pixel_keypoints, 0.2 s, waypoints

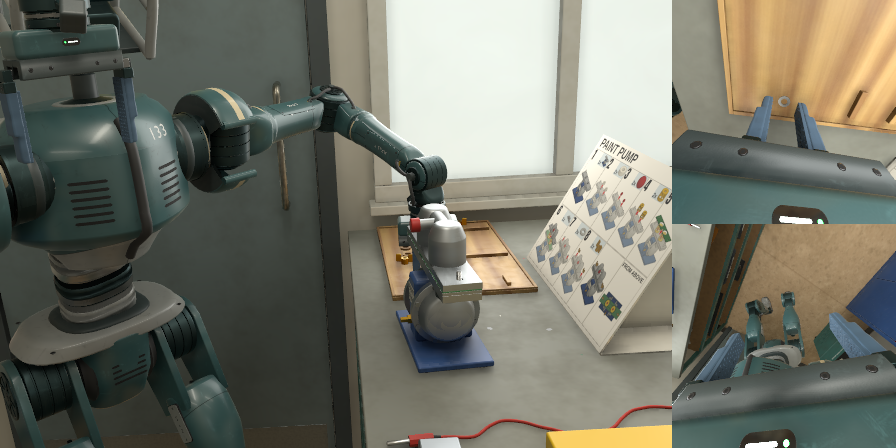R -284 -92 757, 6 95 31, -71 26 -65, 110. L 180 103 1334, 6 95 31, 100 -4 -8, 30. Base. Camera 558, -6 -95 -31

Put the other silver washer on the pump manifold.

R224208500 L589501504603588504578589504 B500500500
